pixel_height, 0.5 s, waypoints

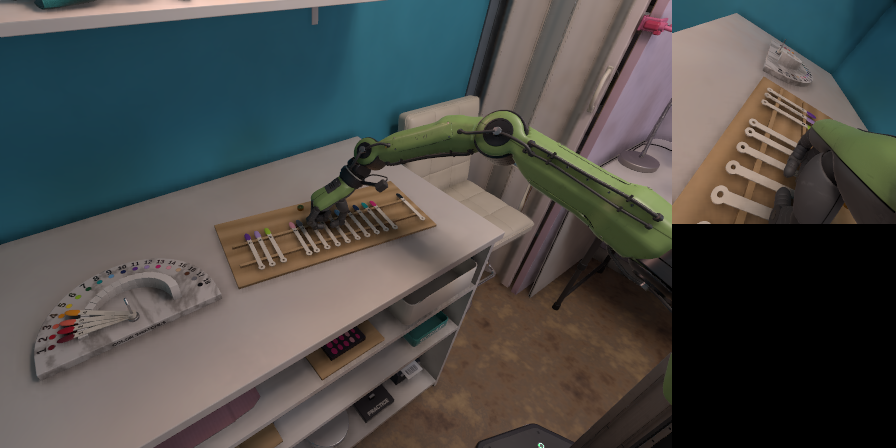R 5 641 754, -2 100 -2, -96 -2 -29, 6, tips 17 32 106, 18 62 107, 6 43 75, -10 40 66. Base. Camera 659, 3 64 77, 100 -4 0

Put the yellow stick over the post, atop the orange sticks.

R326230009500500500501i500500500m500500499r500500499 B499500500
